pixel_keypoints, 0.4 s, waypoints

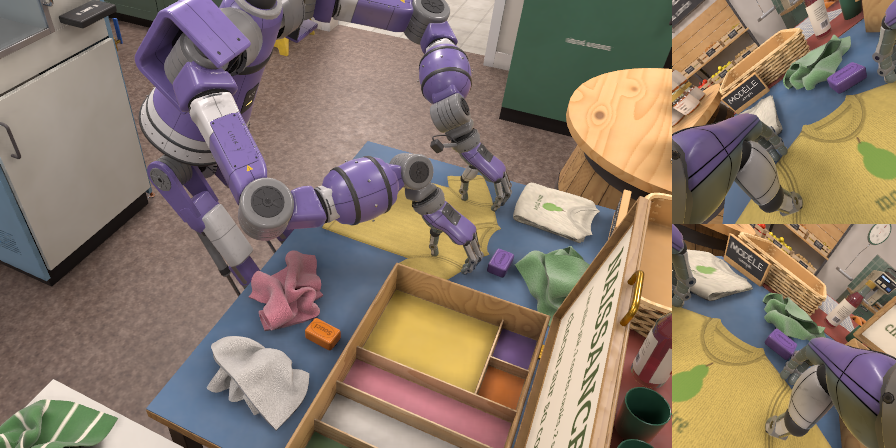R 241 67 1251, 0 75 66, 89 30 -33, 55, tips 15 12 125, 21 82 126, 4 82 125, -12 83 122. L 334 -55 1389, -1 75 66, -89 -30 33, 55, tips 15 -12 125, 21 -82 125, 4 -82 125, -12 -82 122. Base. Camera 1699, 0 -75 -66

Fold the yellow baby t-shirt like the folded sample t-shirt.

R622484503595540504632559502t500500500i500501500m500500500r500501500 L651403503624458503659473502t500499500i500500500m500500500r500500500
